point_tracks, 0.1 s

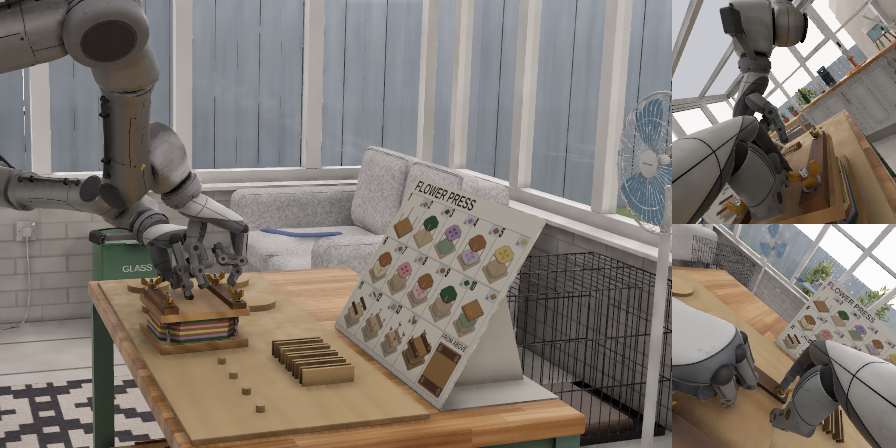R -188 86 1680, -3 98 19, 90 -6 43, 18, tips 15 27 134, 16 74 135, 7 47 80, -11 43 71. L -240 112 1729, 37 89 -27, -55 44 71, 0, tips 23 -48 87, 19 -50 133, 6 -47 81, -10 -43 72. Base. Camera 526, 3 -98 -19
0: (217.2, 202.8, 1.658)
1: (205.4, 278.0, 1.672)
2: (227.8, 276.1, 1.688)
3: (0.015, 0.027, 0.134)
4: (0.016, 0.074, 0.135)
5: (0.007, 0.047, 0.080)
6: (-0.011, 0.043, 0.071)
10: (164.5, 226.4, 1.761)
11: (185.7, 293.9, 1.736)
12: (191.2, 289.1, 1.721)
13: (0.023, -0.048, 0.087)
14: (0.019, -0.050, 0.133)
15: (0.006, -0.047, 0.081)
16: (-0.010, -0.043, 0.072)
base: (0.000, 0.000, 0.000)

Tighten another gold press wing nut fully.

0: (231.3, 203.3, 1.661)
1: (219.4, 278.4, 1.675)
2: (241.6, 276.5, 1.692)
3: (0.014, 0.026, 0.134)
4: (0.016, 0.075, 0.135)
6: (-0.011, 0.044, 0.072)
10: (165.1, 232.8, 1.763)
11: (185.6, 300.7, 1.738)
12: (191.2, 296.0, 1.724)
13: (0.022, -0.048, 0.086)
14: (0.021, -0.039, 0.129)
16: (-0.011, -0.044, 0.072)
base: (0.000, 0.000, 0.001)
